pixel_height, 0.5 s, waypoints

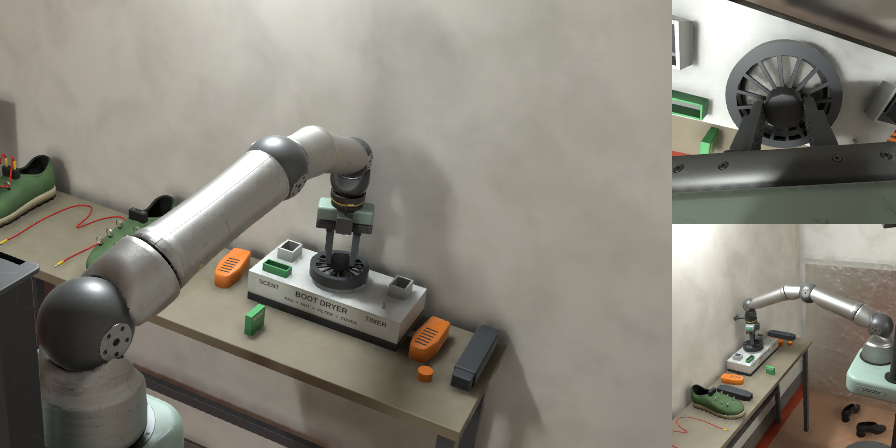R 95 852 1488, 0 100 0, 100 0 -8, 38. Base. Camera 975, 5 46 89, 100 -10 0

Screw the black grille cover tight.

R339257122500625500462 B500499500
